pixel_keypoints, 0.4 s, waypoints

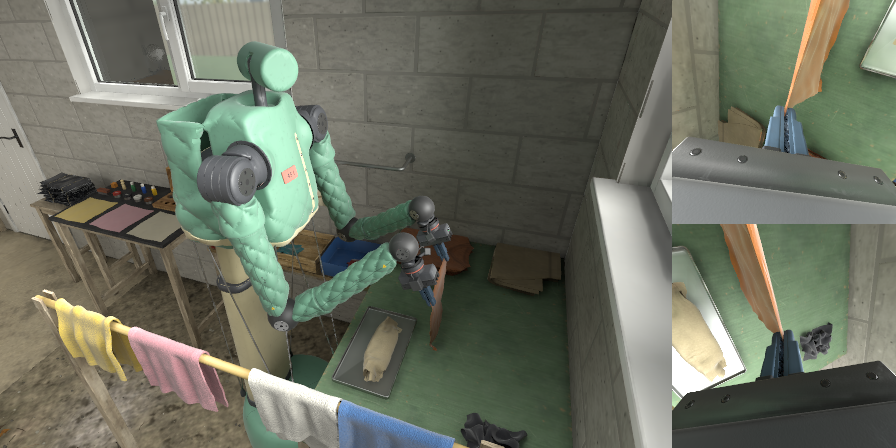R 297 242 1288, 46 83 31, 80 -24 -56, 3. L 389 120 1471, 46 83 31, -80 24 56, 3. Base. Camera 1974, -6 -85 -53

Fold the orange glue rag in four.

R579578509588624512597623508 L595517508602558512611557508 B500500500
